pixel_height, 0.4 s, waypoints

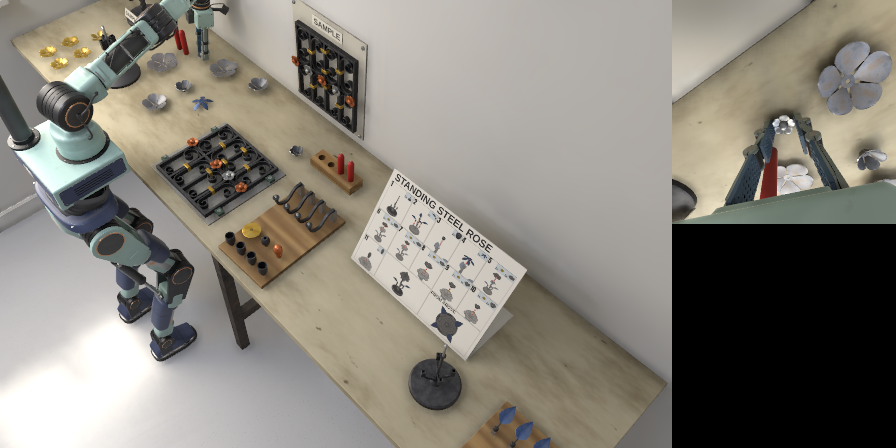R -489 1442 1882, -13 99 -6, 45 0 -90, 35. Base. Camera 1468, 0 80 60, 100 0 0

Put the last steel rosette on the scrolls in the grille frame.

R201048037500500500465
